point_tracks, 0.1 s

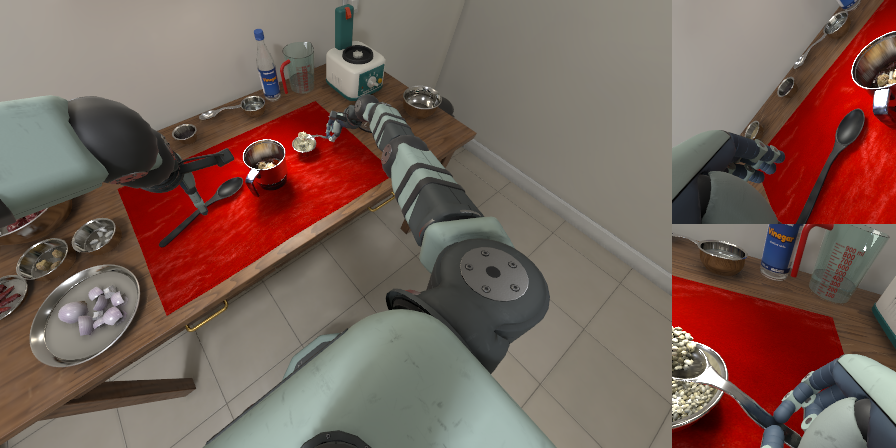R -26 -296 872, -46 60 66, -24 -80 56, 1, tips 15 28 90, 15 46 92, 5 38 52, -9 37 47. L -269 -60 477, 0 51 86, 60 69 -41, 81, tips 13 10 103, 18 -89 104, 3 -89 105, -11 -90 102. Camera 642, 0 -50 -86
0: (344.0, 105.4, 0.793)
1: (328.0, 138.8, 0.866)
2: (326.6, 135.1, 0.878)
3: (0.015, 0.028, 0.090)
4: (0.015, 0.046, 0.092)
5: (0.005, 0.038, 0.052)
6: (-0.009, 0.037, 0.047)
10: (152.3, 141.0, 0.373)
11: (202.2, 209.1, 0.456)
12: (182.4, 174.7, 0.497)
13: (0.013, 0.010, 0.103)
14: (0.018, -0.089, 0.104)
15: (0.003, -0.089, 0.105)
16: (-0.011, -0.090, 0.102)

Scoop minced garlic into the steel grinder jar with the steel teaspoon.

0: (348.3, 105.4, 0.793)
1: (329.0, 137.7, 0.860)
2: (327.8, 134.2, 0.872)
3: (0.015, 0.033, 0.088)
4: (0.016, 0.040, 0.089)
10: (152.0, 141.2, 0.373)
11: (202.0, 209.2, 0.456)
12: (182.3, 174.7, 0.497)
